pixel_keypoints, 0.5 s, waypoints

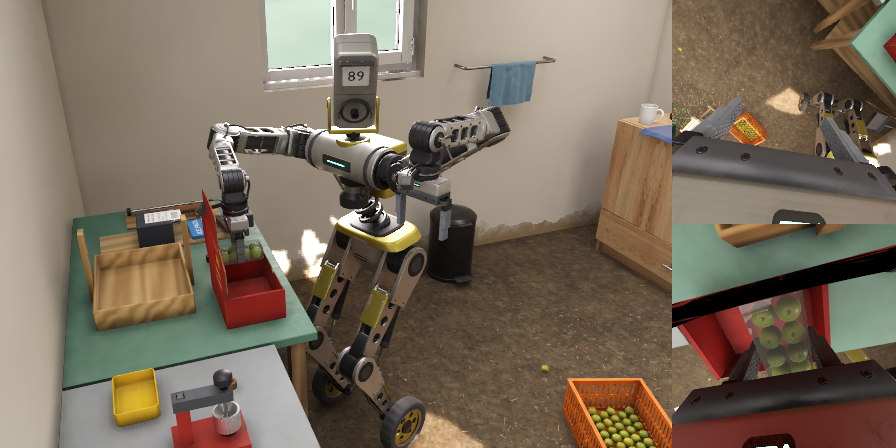R -265 78 1656, 1 90 43, -34 -40 85, 60. L 192 5 1375, 1 90 43, -70 -30 65, 110. Base. Camera 909, -1 -90 -43

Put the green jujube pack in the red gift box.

R402517519407584521402566516 L587427500 B500500500
